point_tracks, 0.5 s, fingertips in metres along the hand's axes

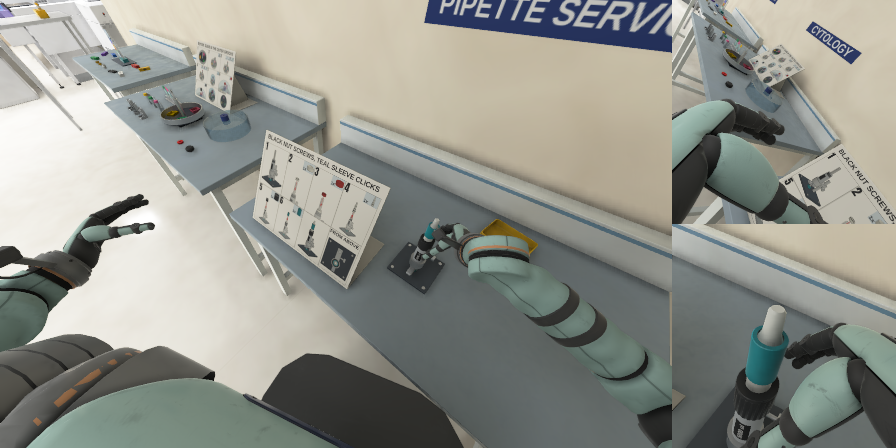R 238 46 548, -36 32 88, 64 -60 48, 81, tips 13 -10 103, 18 89 104, 4 89 105. L -352 -21 414, 77 -45 46, 64 52 -56, 81, tips 13 10 103, 18 -89 104, 3 -89 105. Base. Camera 624, -3 -64 -77
0: (478.6, 226.8, 0.443)
1: (423.9, 256.0, 0.524)
2: (441.9, 229.2, 0.572)
3 thumb: (0.013, -0.010, 0.103)
4 index: (0.018, 0.089, 0.104)
5 middle: (0.004, 0.089, 0.105)
10: (54.2, 243.7, 0.359)
11: (146.8, 226.0, 0.385)
12: (137.9, 198.8, 0.442)
13 thumb: (0.013, 0.010, 0.103)
14 index: (0.018, -0.089, 0.104)
15 middle: (0.003, -0.089, 0.105)
base: (0.000, 0.000, 0.000)

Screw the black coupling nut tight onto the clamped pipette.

0: (521.3, 216.5, 0.376)
1: (454.3, 256.0, 0.454)
2: (468.4, 224.0, 0.505)
5 middle: (0.004, 0.090, 0.105)
10: (54.0, 243.8, 0.358)
11: (146.8, 226.1, 0.385)
12: (137.9, 198.9, 0.442)
